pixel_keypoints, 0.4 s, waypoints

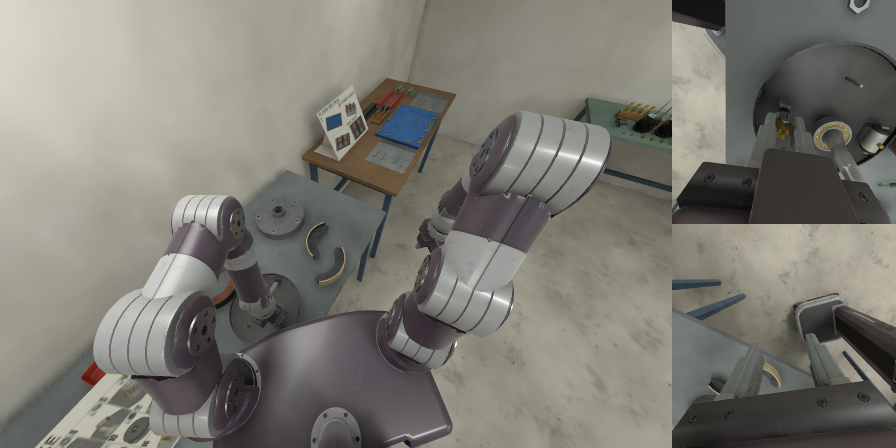R 270 92 678, 0 59 81, 17 80 -58, 54. L -205 316 751, 1 59 81, -87 -39 29, 22. Base. Camera 913, 0 -59 -81

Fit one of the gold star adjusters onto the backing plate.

R602511499 L430625507435636504442643509 B500500499
